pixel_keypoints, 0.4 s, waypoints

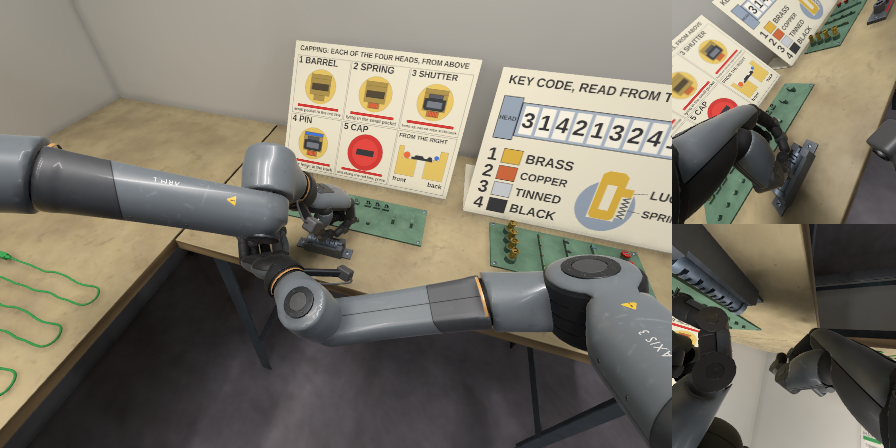R -142 -18 579, -29 -92 26, -59 38 71, 0, tips 38 63 102, 25 42 64, 6 40 65, -13 37 59. L -4 21 624, 0 69 72, -74 48 -46, 0, tips 17 -38 108, 24 -50 109, 6 -43 66, -13 -41 59. Base. Head 6 46. Camera 1323, 0 -69 -72

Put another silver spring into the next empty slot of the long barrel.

R438578500t499501499i500500499m500499501r500500500 L495449510493522508500514507t501496499i500503498m500500500r500500500 B500500500
